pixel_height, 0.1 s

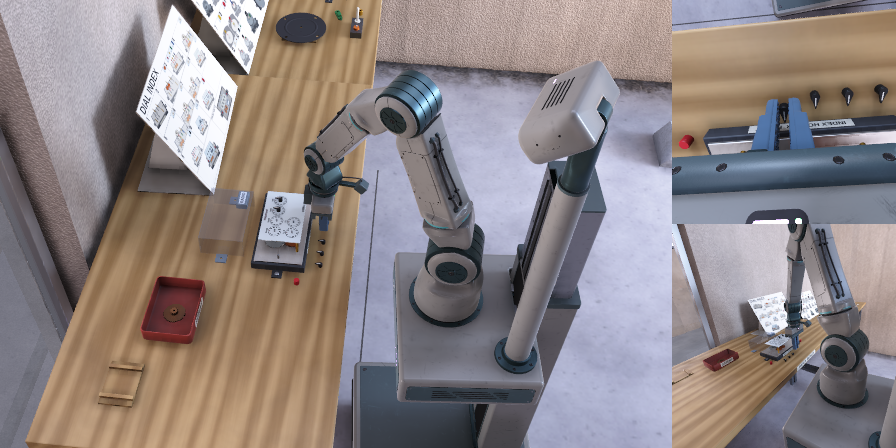R -5 1455 1274, 1 100 0, -10 0 -100, 9. Base. Camera 1489, 1 75 66, 100 -2 0

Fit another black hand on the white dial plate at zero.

R314212074500500500491 B500500500
